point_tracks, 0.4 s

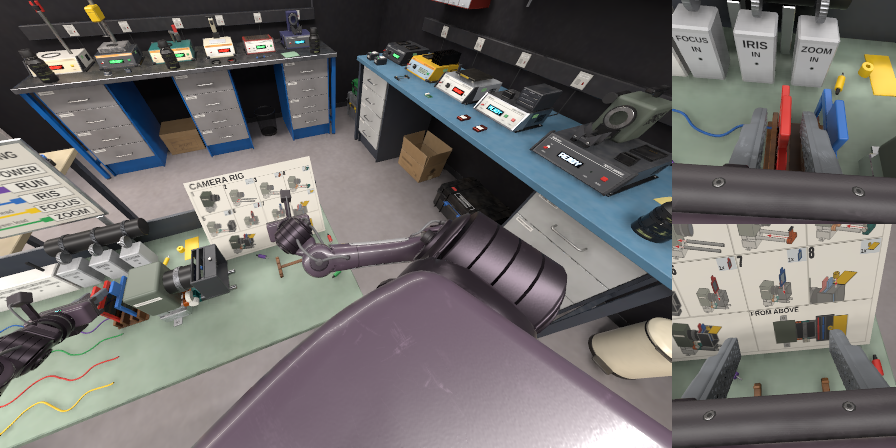R -153 -7 692, -29 -16 94, 93 -26 25, 76. L -670 199 622, -30 -24 93, 93 -27 23, 28. Base. Camera 745, 0 -63 -78
0: (289.3, 227.8, 0.578)
1: (269.8, 224.9, 0.680)
2: (300.5, 216.9, 0.703)
10: (56.8, 322.8, 0.511)
11: (103.8, 291.7, 0.627)
12: (83.3, 297.7, 0.616)
base: (0.000, 0.000, 0.000)

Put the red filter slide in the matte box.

0: (289.2, 227.8, 0.579)
1: (269.8, 224.8, 0.680)
2: (300.5, 216.9, 0.704)
10: (56.8, 322.7, 0.511)
11: (98.0, 293.4, 0.624)
12: (89.3, 295.9, 0.620)
